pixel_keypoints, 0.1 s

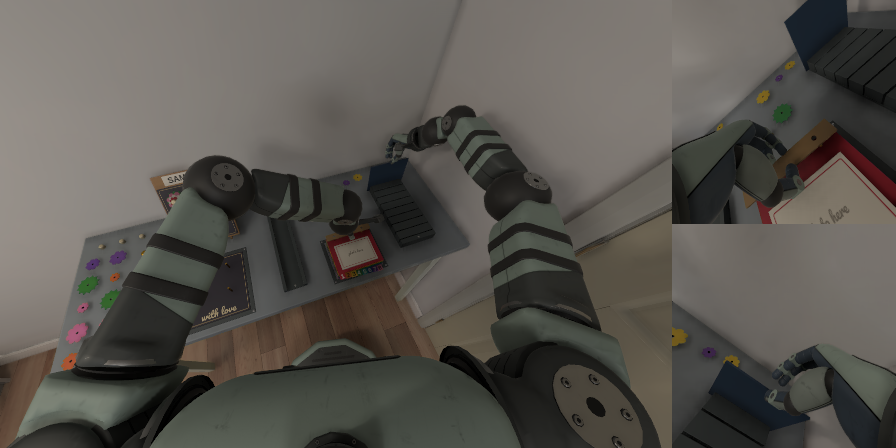R 184 -220 778, -21 53 82, -22 -84 49, 14, tips 13 26 105, 20 52 105, 5 53 105, -8 34 56. L 40 26 725, 24 61 75, 33 68 -66, 8, tips 15 -24 91, 15 -52 91, 5 -37 57, -9 -35 50. Base. Head -6 57. Camera 685, 0 -54 -84

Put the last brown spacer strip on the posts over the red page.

R570354500555404503553397497t500500500i500499500m500499500r499500500 L503475506513516508511509500t500498499i500502499m500500500r500500500
